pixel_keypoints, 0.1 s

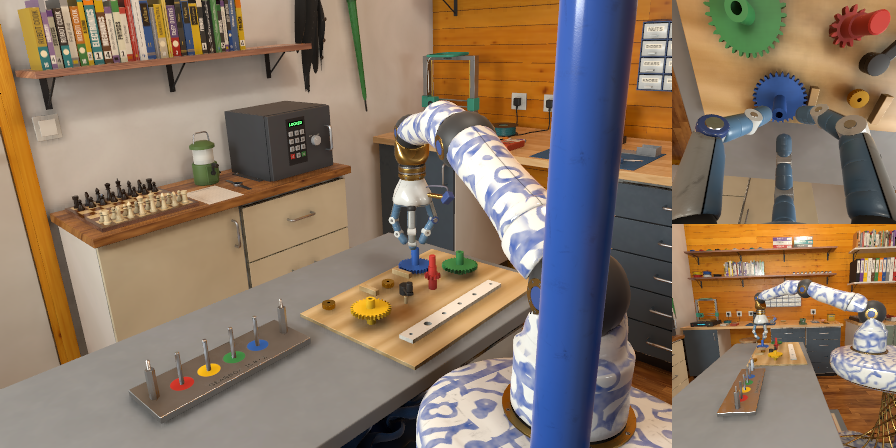R 177 37 1345, 6 94 33, -94 17 -31, 29, tips 0 -23 146, 20 11 146, -20 11 146. Base. Camera 573, -7 -94 -33

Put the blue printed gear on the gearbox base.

R575448501586520502564526500t500500500i500500500m500500500 B500500500
